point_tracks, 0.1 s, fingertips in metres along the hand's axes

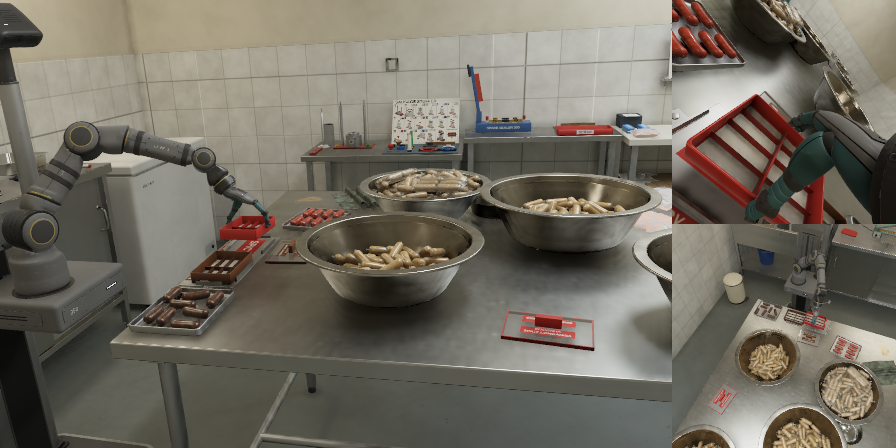R -247 1 1653, 6 95 30, 97 1 -24, 81, tips 13 -21 98, 18 96 100, 3 96 102. Base. Camera 1433, -6 -95 -30
0: (243.4, 181.9, 1.617)
1: (231.4, 222.9, 1.665)
2: (264.6, 223.4, 1.641)
3 thumb: (0.013, -0.021, 0.098)
4 index: (0.018, 0.096, 0.100)
5 middle: (0.003, 0.096, 0.102)
base: (0.000, 0.000, 0.000)

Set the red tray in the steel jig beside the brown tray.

0: (241.8, 184.1, 1.649)
1: (230.0, 224.2, 1.697)
2: (262.6, 224.8, 1.674)
3 thumb: (0.012, -0.017, 0.099)
4 index: (0.018, 0.089, 0.103)
5 middle: (0.004, 0.090, 0.103)
